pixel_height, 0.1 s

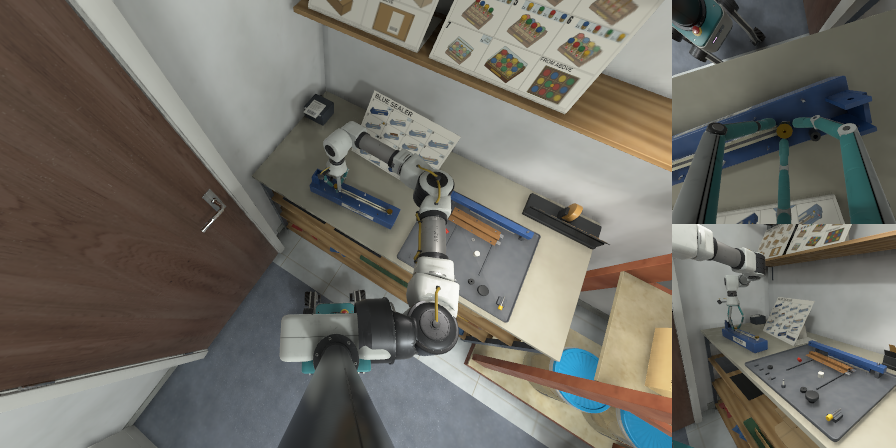R -1 1017 575, -1 100 1, -20 -1 98, 31, tips 0 -22 200, 19 11 199, -19 11 200. Base. Camera 1103, 0 93 36, 100 0 0

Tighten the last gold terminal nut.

R335185086500481500491t500504500i496498500m505497500 B500500500
